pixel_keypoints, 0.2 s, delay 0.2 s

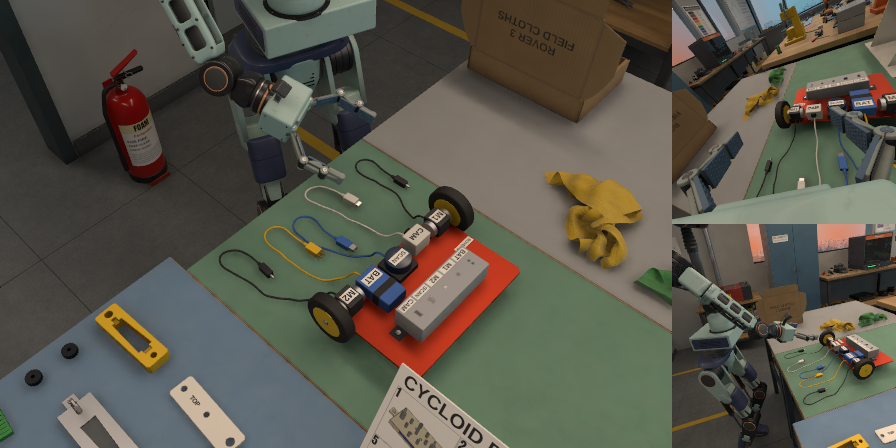R 42 -137 1206, 88 47 6, -39 79 -48, 138. Base. Camera 1029, -2 -64 -77

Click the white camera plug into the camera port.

R480347515549369522507455527 B500500500
